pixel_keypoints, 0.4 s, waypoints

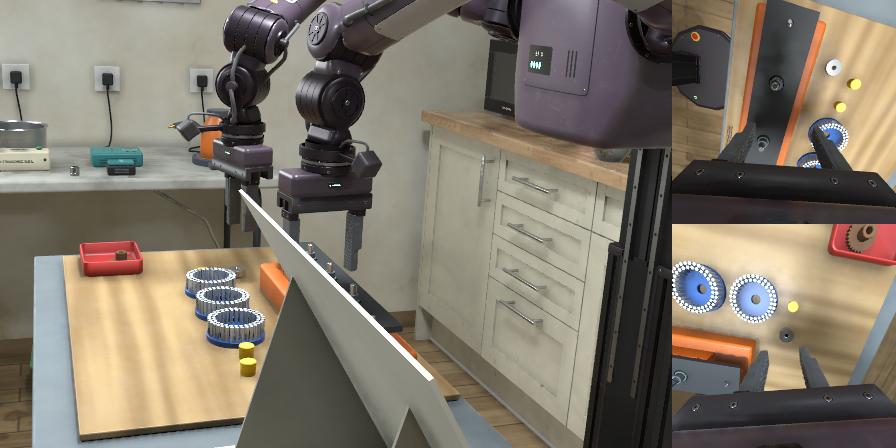R -147 -6 1325, -4 97 25, -56 -23 80, 40. L -18 50 1089, -5 97 25, -88 7 -46, 74. Base. Camera 435, 5 -97 -25

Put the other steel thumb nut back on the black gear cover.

R402427510416544516386534503 L471440426447594429486581428 B500500500
